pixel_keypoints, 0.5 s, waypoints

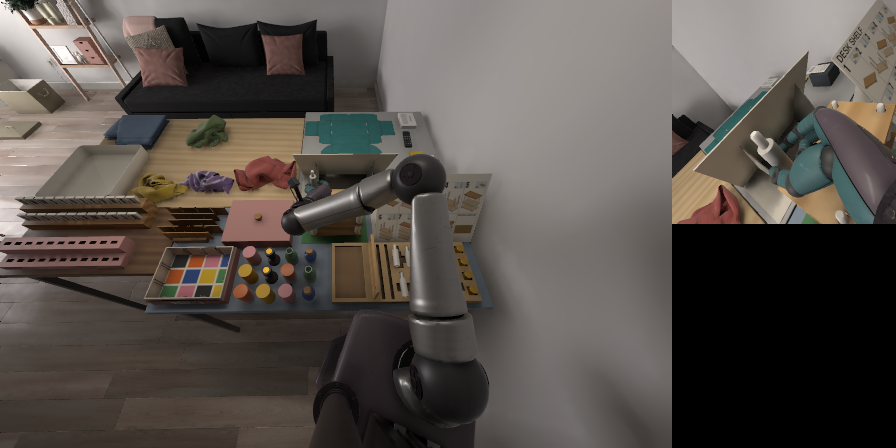R -78 -148 820, -32 -47 82, 94 -29 20, 10, tips 15 28 124, 15 62 125, 7 44 67, -10 40 59, -21 40 53. Camera 868, 0 -53 -85

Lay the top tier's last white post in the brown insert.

R520451420505452452511451450t501515495i502486495m500501496r500501498l500501498
